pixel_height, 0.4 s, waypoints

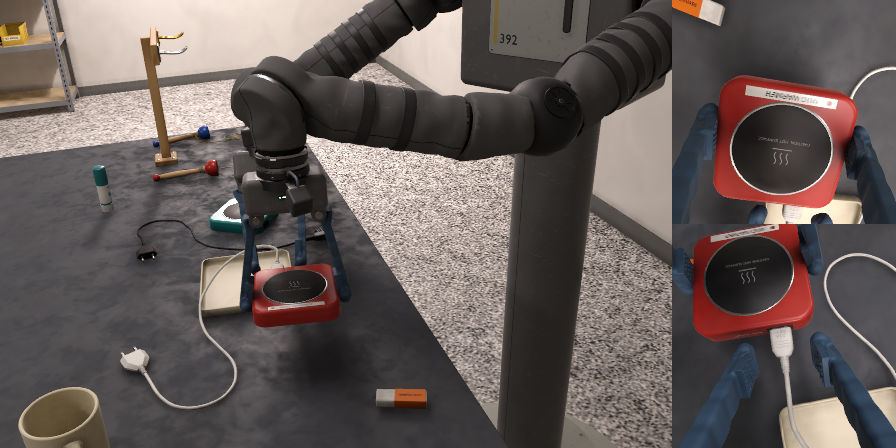R -110 459 822, 6 77 -64, -100 0 -10, 48. L -78 456 728, 1 100 -9, -100 0 -10, 110. Camera 565, -3 44 90, 100 6 0

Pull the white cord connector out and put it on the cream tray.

R277264102500500500500 L294292110500500500488
